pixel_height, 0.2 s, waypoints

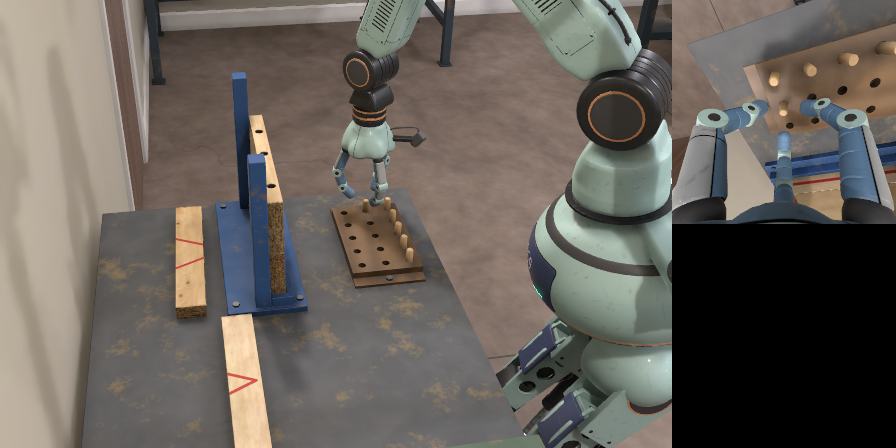R 67 814 1326, 0 100 0, -57 0 -83, 43, tips 0 -30 147, 25 15 146, -25 15 147. Base. Camera 876, 1 56 83, 100 -1 0

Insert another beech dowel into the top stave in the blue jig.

R365197049500500500476t500513500i490494500m511493500 B500500500
